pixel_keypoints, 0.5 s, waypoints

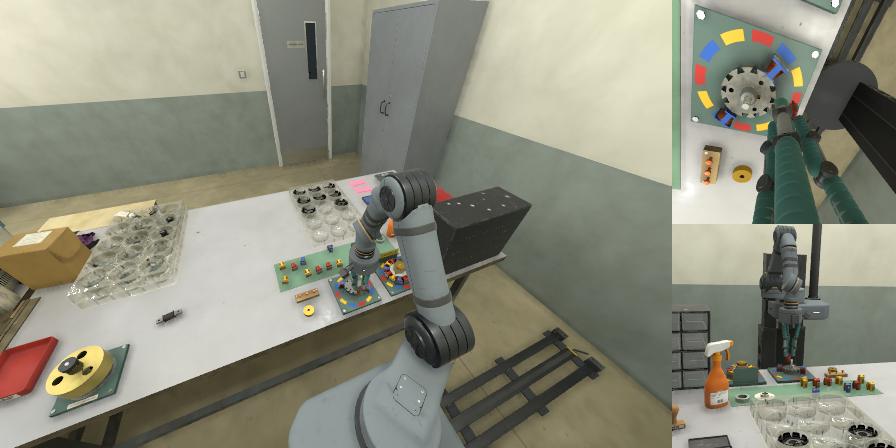R 93 243 855, 0 77 64, 99 9 -11, 22. Base. Camera 820, 0 -77 -64

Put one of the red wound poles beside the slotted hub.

R525568516521597513526598516 B500500500
